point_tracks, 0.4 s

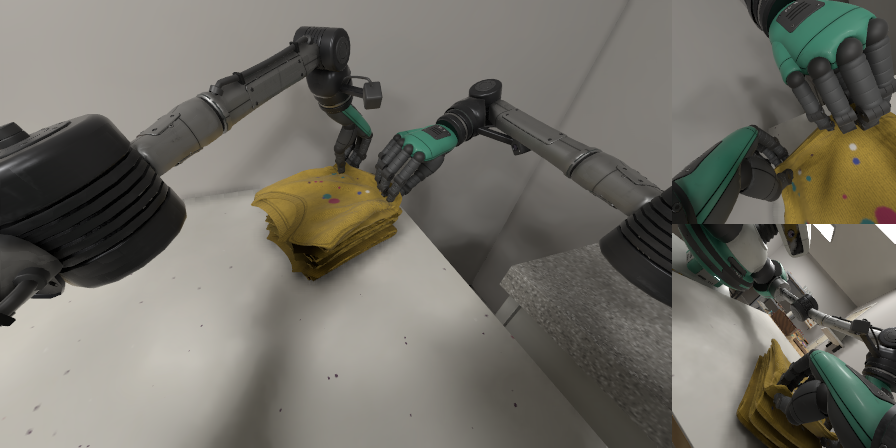R 106 -53 454, -48 75 46, -68 1 -73, 4, tips 16 41 123, 20 60 126, 4 59 125, -13 57 122, -28 58 109. L 16 -117 533, -26 75 61, -75 24 -62, 4, tips 15 -42 122, 21 -61 125, 4 -60 125, -13 -58 122, -27 -60 109. Base. Head -2 22. Camera 1163, 1 -77 -63
0: (438.8, 132.1, 0.399)
1: (397.4, 193.8, 0.463)
2: (390.6, 192.8, 0.446)
3: (0.016, 0.041, 0.123)
4: (0.020, 0.060, 0.126)
5: (0.004, 0.059, 0.125)
6: (-0.013, 0.057, 0.122)
7: (-0.028, 0.058, 0.109)
10: (361.4, 108.7, 0.460)
11: (338.6, 167.7, 0.526)
12: (347.0, 166.5, 0.541)
13: (0.015, -0.042, 0.122)
14: (0.021, -0.061, 0.125)
15: (0.004, -0.060, 0.125)
16: (-0.013, -0.058, 0.122)
17: (-0.027, -0.060, 0.109)
base: (0.000, 0.000, 0.000)
head: (-0.034, 0.385)

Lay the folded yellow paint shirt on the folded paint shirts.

0: (440.7, 131.3, 0.400)
1: (401.6, 193.1, 0.471)
2: (389.5, 191.4, 0.440)
3: (0.015, 0.027, 0.124)
4: (0.021, 0.066, 0.125)
5: (0.004, 0.066, 0.125)
6: (-0.012, 0.067, 0.121)
7: (-0.028, 0.069, 0.109)
10: (362.7, 107.8, 0.459)
11: (335.9, 167.3, 0.521)
12: (352.1, 164.5, 0.549)
13: (0.015, -0.025, 0.124)
14: (0.021, -0.068, 0.125)
15: (0.004, -0.068, 0.125)
16: (-0.013, -0.068, 0.122)
17: (-0.027, -0.070, 0.109)
base: (0.000, 0.000, -0.001)
